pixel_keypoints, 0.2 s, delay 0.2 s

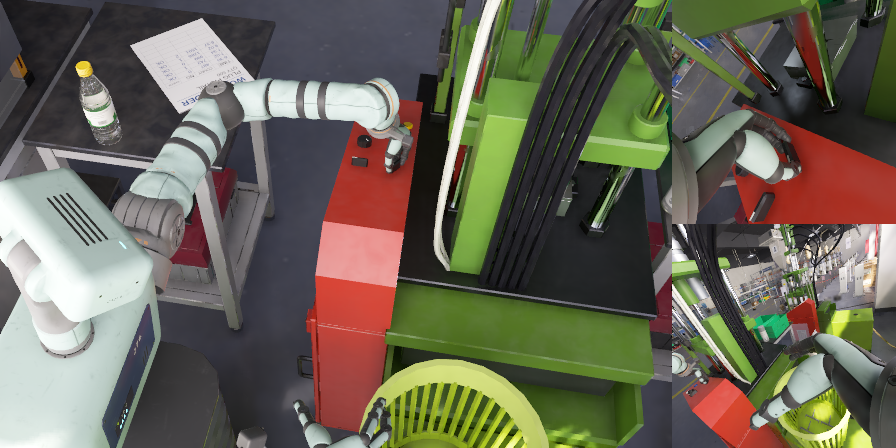R 5 222 845, -3 -44 90, 100 2 4, 81, tips 13 -10 103, 18 89 104, 3 90 105. L 120 -121 1421, -6 79 61, -53 49 -69, 25, tips 11 -21 104, 18 -61 105, 3 -54 104. Camera 2054, 0 -59 -81

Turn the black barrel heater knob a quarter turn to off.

R508873501463770500545772500 L564331500557419497557399504t500501500i501499500m500497500
